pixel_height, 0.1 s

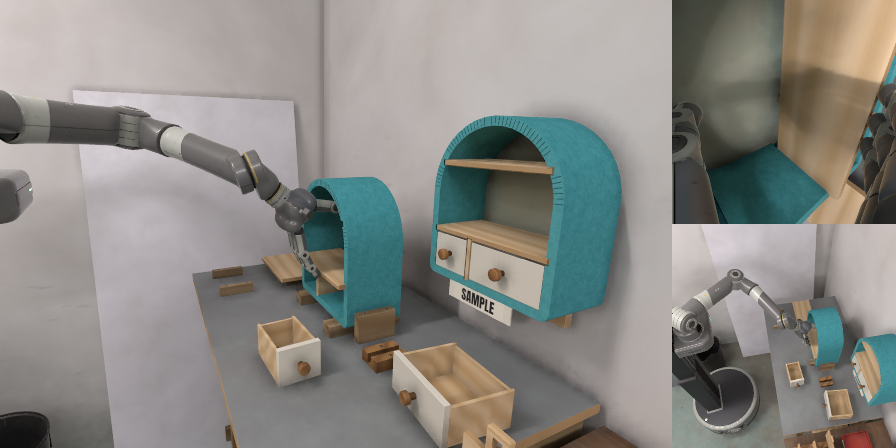R -10 254 946, 68 65 32, -59 76 -28, 152, tips 0 -92 176, 30 95 175, 0 95 175, -30 95 176. Base. Camera 466, 0 22 98, 100 -1 0

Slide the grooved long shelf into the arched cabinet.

R334238211500500499499t500500500i500498501m500498501r500498501 B500500500
